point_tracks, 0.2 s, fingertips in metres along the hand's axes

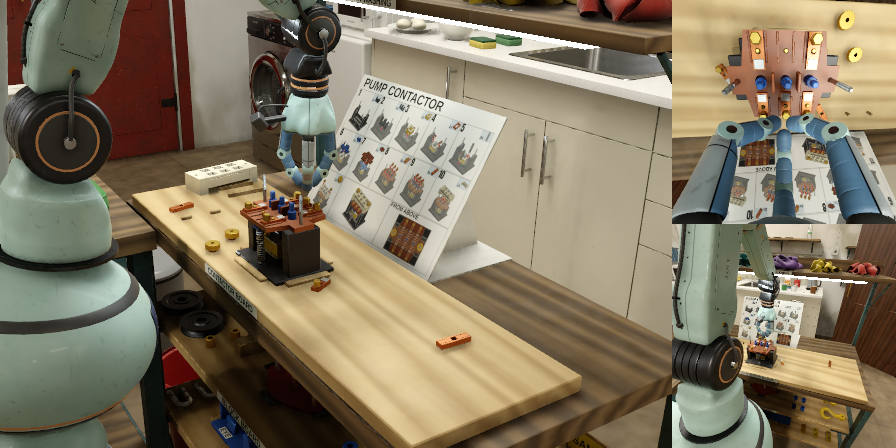R -48 -72 1313, -4 90 44, -4 -44 90, 7, tips 0 -12 145, 10 6 145, -10 6 145. Base. Camera 589, 0 -93 -37
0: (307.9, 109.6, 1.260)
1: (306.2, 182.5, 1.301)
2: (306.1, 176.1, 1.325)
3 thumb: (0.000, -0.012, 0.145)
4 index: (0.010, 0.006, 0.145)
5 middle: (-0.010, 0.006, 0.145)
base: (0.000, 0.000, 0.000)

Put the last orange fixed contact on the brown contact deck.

0: (315.0, 107.4, 1.221)
1: (310.5, 179.6, 1.274)
2: (308.6, 173.8, 1.290)
3 thumb: (0.000, -0.010, 0.144)
4 index: (0.007, 0.004, 0.143)
5 middle: (-0.007, 0.004, 0.143)
